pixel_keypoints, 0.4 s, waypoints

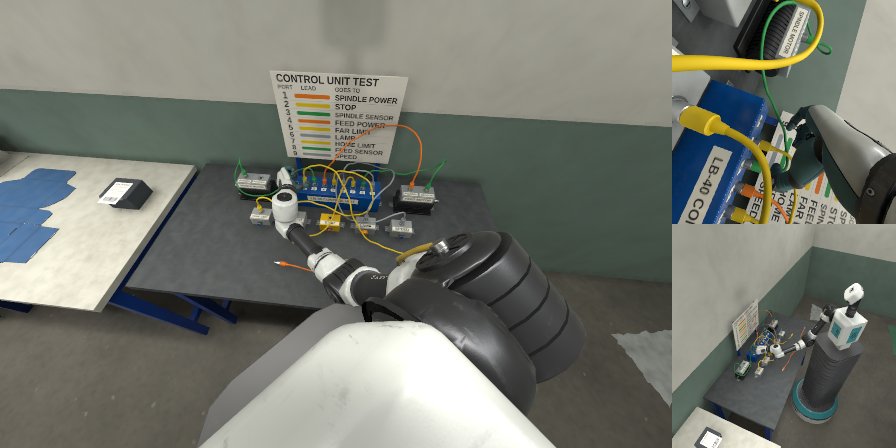R -135 -174 846, 53 -42 74, -81 -50 30, 39, tips 15 12 114, 15 88 118, 7 44 72, -10 41 63, -21 39 57. Base. Head -39 55. Camera 730, 0 -57 -82

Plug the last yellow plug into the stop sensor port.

R435402340470398357453387366t500494505i500499502m500500502r500499503l500500501 B500500500
